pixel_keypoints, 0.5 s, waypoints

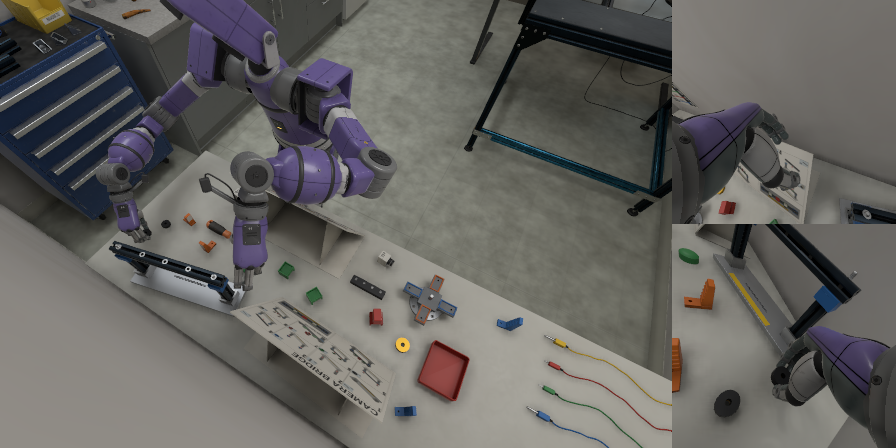R -664 30 1157, -1 52 86, 20 84 -50, 23, tips 15 29 124, 24 67 125, 6 66 124, -10 42 58. L -207 96 715, -31 54 79, -23 -84 48, 54, tips 15 -12 124, 23 -81 125, 7 -81 125, -10 -40 66. Base. Camera 1063, 1 -52 -85

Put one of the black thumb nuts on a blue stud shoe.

R291482497309506494309515500t502514496i498490498m500494498r500501498 L409524500402544498405587502t500500500i500500500m500500500r500500500
